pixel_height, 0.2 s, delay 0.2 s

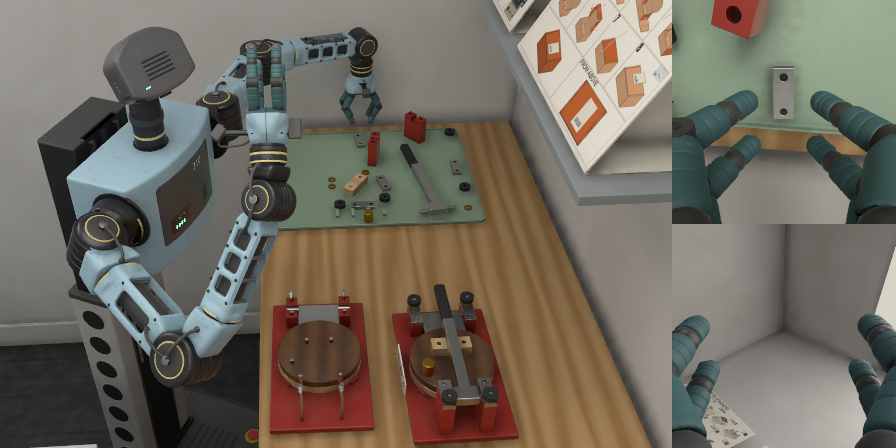R -113 602 1163, -2 -75 66, 2 -66 -75, 99, tips 19 -58 131, 19 58 131, -19 58 131, -19 -58 131. L 63 1184 1965, 0 100 -2, -99 -1 -14, 34, tips 19 25 131, 19 -25 131, -19 -26 131, -19 25 131. Base. Camera 1282, 0 63 78, 100 0 0

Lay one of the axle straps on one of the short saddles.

R266062679500500500501t500500500i500500500m500499500 L359121072503500500501t500500500i500500500m500500500r500500500 B500500500
